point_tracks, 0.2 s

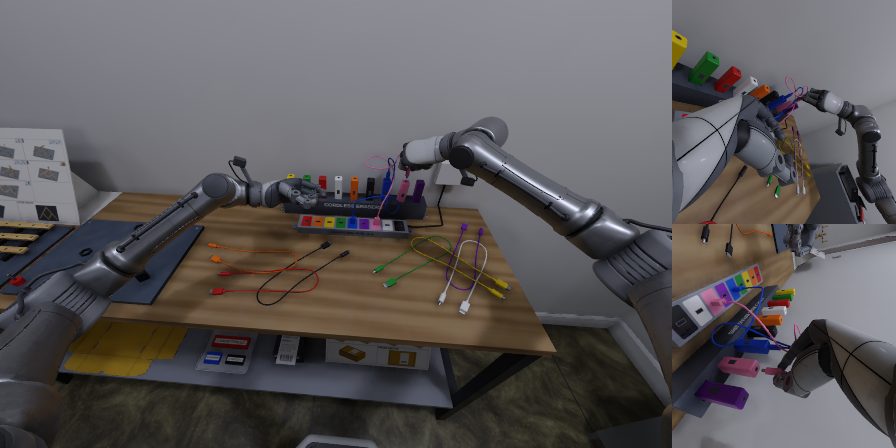R 220 -170 737, 5 4 100, -99 -10 6, 0, tips 17 39 134, 18 62 135, 7 48 68, -11 46 60. L -36 -62 606, 90 34 -26, -39 40 -83, 15, tips 16 -29 122, 18 -73 123, 7 -47 80, -11 -43 71. Base. Head 4 42. Camera 557, 0 -74 -68
0: (419.5, 153.8, 0.618)
1: (411.2, 167.0, 0.737)
2: (404.5, 166.5, 0.738)
3: (0.017, 0.039, 0.134)
4: (0.018, 0.062, 0.135)
5: (0.007, 0.048, 0.068)
6: (-0.011, 0.046, 0.060)
10: (279.6, 183.4, 0.638)
11: (317.3, 200.1, 0.592)
12: (323.4, 195.8, 0.621)
13: (0.016, -0.029, 0.122)
14: (0.018, -0.073, 0.123)
15: (0.007, -0.047, 0.080)
16: (-0.011, -0.043, 0.071)
base: (0.000, 0.000, 0.000)
head: (0.074, 0.737)

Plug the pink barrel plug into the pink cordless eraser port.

0: (419.4, 155.1, 0.618)
1: (411.2, 167.8, 0.737)
2: (404.5, 167.2, 0.738)
3: (0.020, 0.049, 0.131)
4: (0.019, 0.051, 0.131)
14: (0.017, -0.072, 0.123)
head: (0.073, 0.737)
